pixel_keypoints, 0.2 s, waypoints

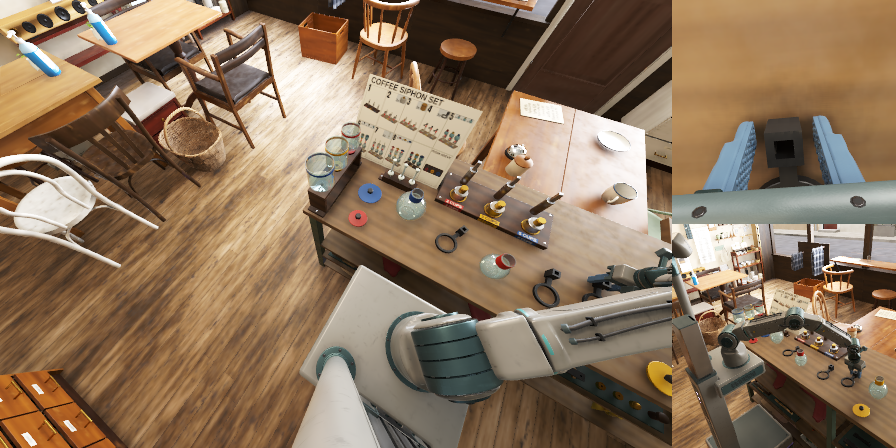R 871 195 734, 10 32 94, 86 46 -24, 43. Base. Camera 1520, 0 -45 -89

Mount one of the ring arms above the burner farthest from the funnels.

R806583501758585495767590508 B500500500
